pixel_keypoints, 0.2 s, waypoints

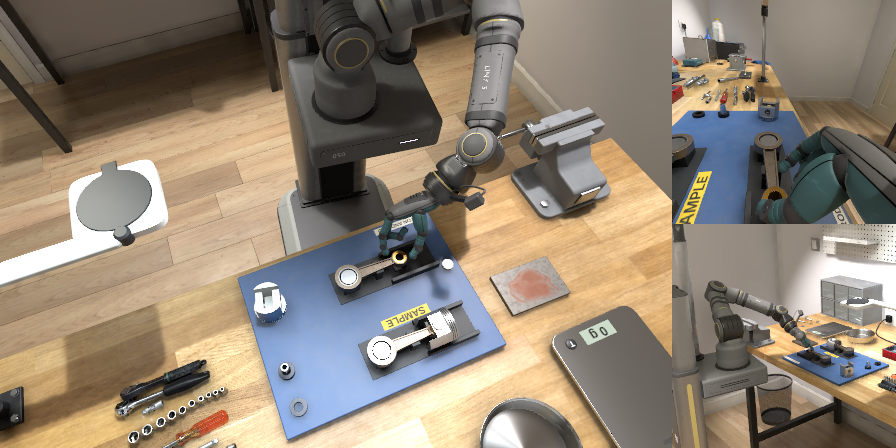R 112 48 771, -9 93 35, -99 -12 8, 21, tips 13 16 104, 13 63 105, 5 36 62. Base. Camera 766, -3 -51 -86

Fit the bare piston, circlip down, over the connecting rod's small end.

R572440496576540496550536496t500500500m500500500 B500500500
